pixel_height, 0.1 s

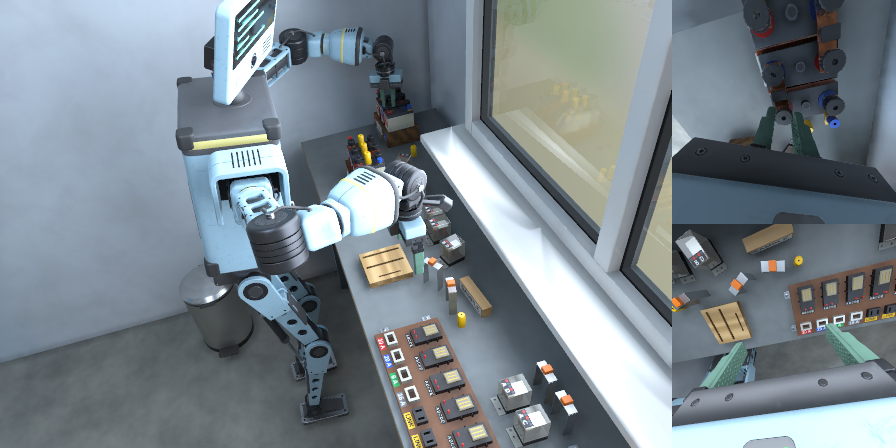R 40 863 871, 0 100 1, 23 1 -97, 110. L 49 945 1735, 0 100 0, 97 0 -23, 24. Base. Camera 1113, -10 65 75, 99 15 0

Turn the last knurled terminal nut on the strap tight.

R409250250 L388102168500557501477 B500500500
